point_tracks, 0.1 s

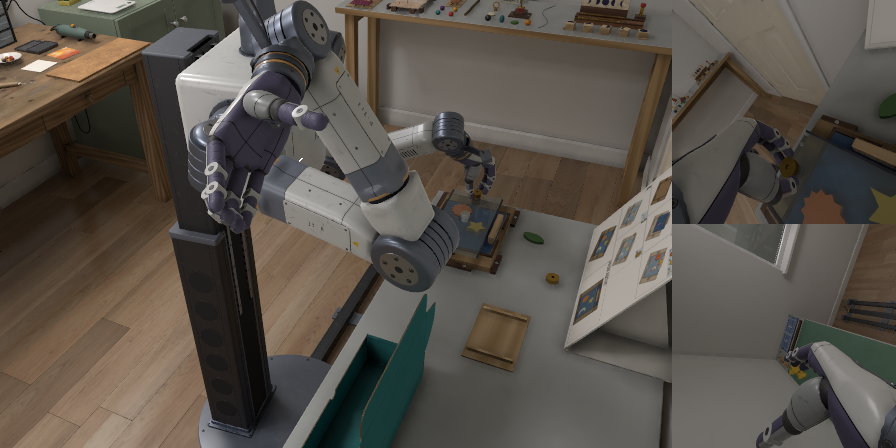R -62 -55 578, 39 50 -77, -76 65 4, 96, tips 15 -12 123, 21 106 124, 4 106 125, -13 107 122, -28 104 102. L 354 -84 1595, 3 80 59, -81 37 -46, 23, tips 15 -26 125, 24 -64 126, 6 -65 126, -10 -40 66, -21 -39 60. Base. Camera 940, -3 -81 -59
0: (231.5, 114.5, 0.671)
1: (314.9, 120.5, 0.575)
2: (218.7, 204.6, 0.580)
3: (0.015, -0.012, 0.123)
4: (0.021, 0.106, 0.124)
5: (0.004, 0.106, 0.125)
6: (-0.013, 0.107, 0.122)
7: (-0.028, 0.104, 0.102)
10: (481.4, 147.7, 1.524)
11: (470.3, 192.6, 1.585)
12: (482.4, 186.6, 1.605)
13: (0.015, -0.026, 0.125)
14: (0.024, -0.064, 0.126)
15: (0.006, -0.065, 0.126)
16: (-0.010, -0.040, 0.066)
17: (-0.021, -0.039, 0.060)
base: (0.000, 0.000, 0.000)

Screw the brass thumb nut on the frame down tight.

0: (231.1, 113.6, 0.671)
1: (314.2, 119.3, 0.576)
2: (218.2, 203.3, 0.580)
10: (481.5, 148.1, 1.524)
11: (472.3, 191.9, 1.589)
12: (480.1, 188.1, 1.602)
13: (0.016, -0.032, 0.124)
14: (0.024, -0.062, 0.125)
15: (0.006, -0.061, 0.125)
16: (-0.010, -0.040, 0.065)
